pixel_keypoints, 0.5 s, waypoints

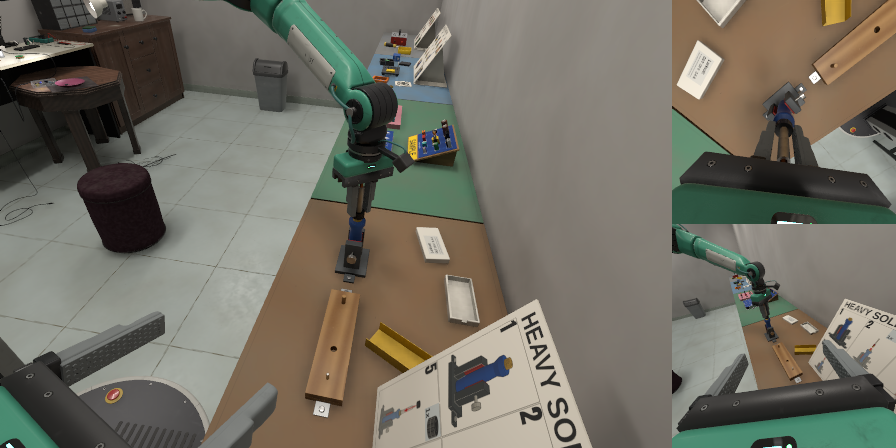R -103 105 262, 49 -23 84, 85 32 -41, 110. L 48 -34 717, -5 79 60, -87 26 -42, 26. Camera 564, 5 -79 -61

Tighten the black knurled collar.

R154892505 L528394502514468527530478478
